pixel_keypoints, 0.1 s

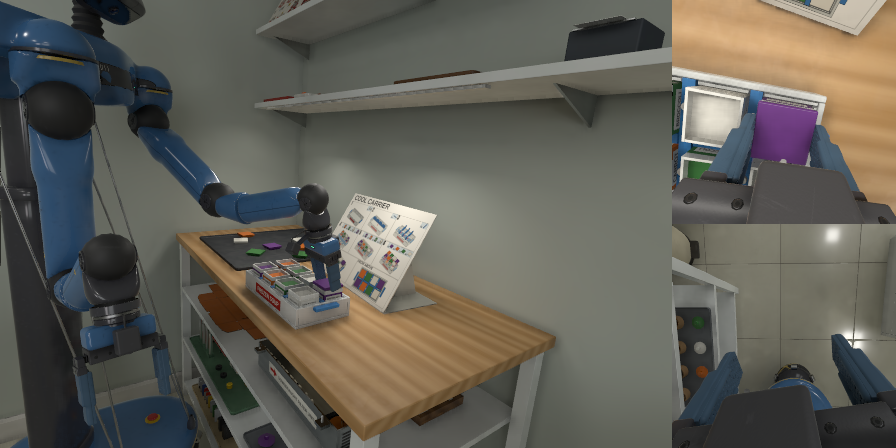R -321 272 584, 15 99 -2, -71 10 -70, 94. L -21 147 969, 15 93 35, 58 20 -79, 57. Base. Camera 1232, 6 -98 -20

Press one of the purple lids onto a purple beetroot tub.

R283645500 L483526502498596506484583498 B500500500
